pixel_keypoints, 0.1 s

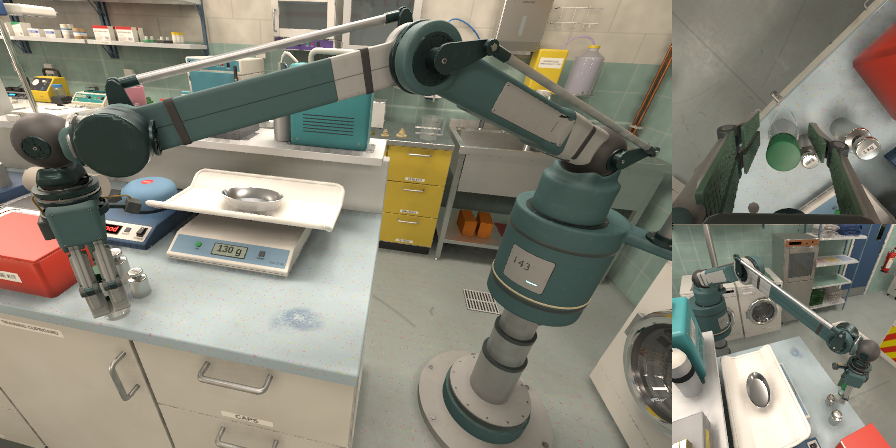R -464 133 644, -4 87 49, -56 -43 71, 82. Camera 1420, 4 -87 -49

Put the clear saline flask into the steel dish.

R254522499274609521272582480
